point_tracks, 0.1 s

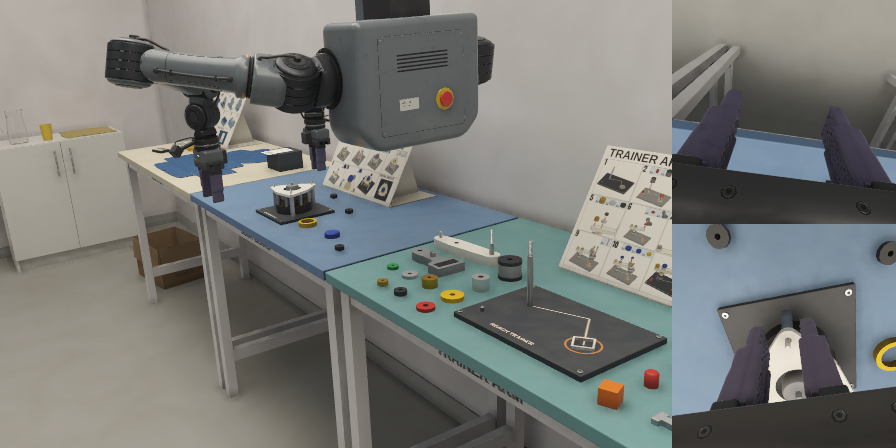R -56 -187 2179, 7 95 30, 49 23 -84, 27. L -321 -77 1771, 7 95 30, -49 -22 84, 67. Base. Camera 601, -7 -95 -30
0: (314.6, 127.8, 2.143)
1: (314.1, 163.8, 2.199)
2: (321.1, 166.1, 2.159)
10: (206.4, 148.4, 1.736)
11: (206.8, 190.5, 1.808)
12: (218.2, 196.8, 1.735)
base: (0.000, 0.000, 0.000)

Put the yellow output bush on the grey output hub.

0: (314.6, 127.9, 2.143)
1: (314.1, 163.8, 2.198)
2: (321.1, 166.1, 2.159)
10: (206.3, 148.3, 1.736)
11: (206.6, 190.4, 1.808)
12: (218.0, 196.7, 1.735)
base: (0.000, 0.000, 0.004)
